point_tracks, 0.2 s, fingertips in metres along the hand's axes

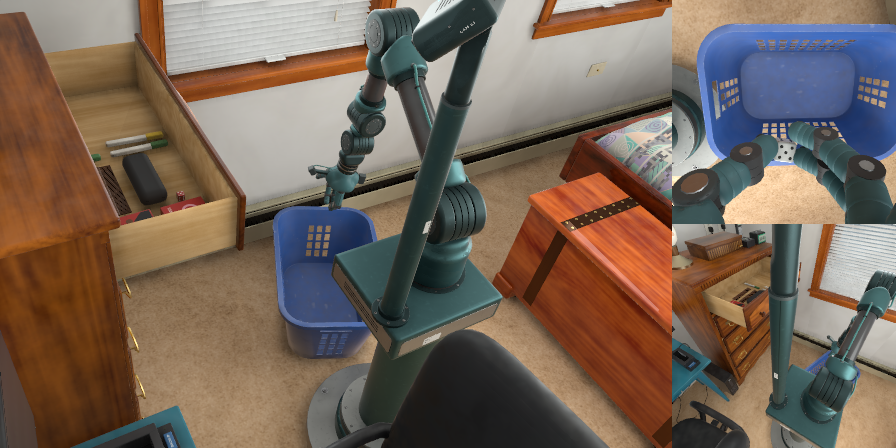R -14 -65 1936, -30 67 68, -12 -74 67, 9, tips 0 -14 144, 35 102 130, 12 11 147, -12 14 146, -35 102 130. Camera 1914, 13 -72 -68
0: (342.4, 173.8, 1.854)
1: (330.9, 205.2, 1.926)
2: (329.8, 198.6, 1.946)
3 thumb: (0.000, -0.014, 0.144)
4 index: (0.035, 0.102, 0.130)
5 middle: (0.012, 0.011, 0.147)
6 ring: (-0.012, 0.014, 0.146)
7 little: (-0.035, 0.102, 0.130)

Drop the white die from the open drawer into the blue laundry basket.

0: (342.3, 185.0, 1.908)
1: (331.1, 213.3, 1.986)
2: (331.0, 208.7, 1.999)
3 thumb: (0.000, -0.012, 0.143)
4 index: (0.035, 0.102, 0.129)
6 ring: (-0.012, 0.009, 0.144)
7 little: (-0.035, 0.102, 0.129)
